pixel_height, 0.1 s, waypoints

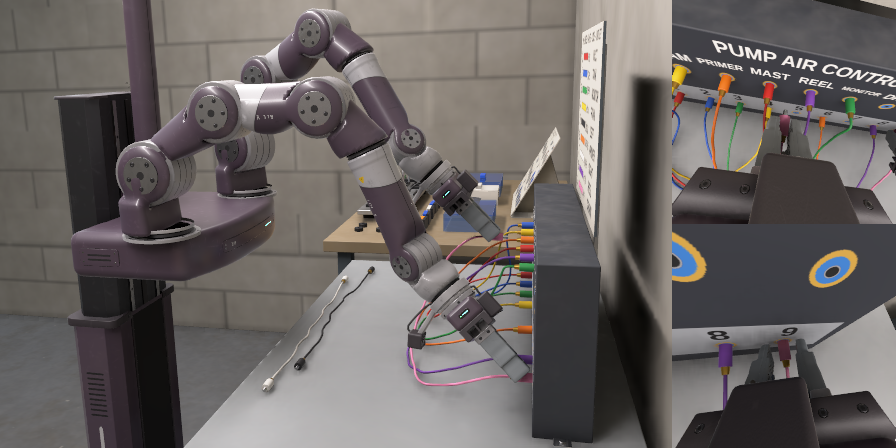R 251 440 977, 61 67 -42, -25 -34 -91, 29. L 274 302 1280, 68 71 -18, -26 0 -97, 12. Base. Camera 510, -1 21 98, 100 3 0

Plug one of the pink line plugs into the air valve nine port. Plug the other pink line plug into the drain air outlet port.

R510356090500500500500 L488234208500500500488 B500500500
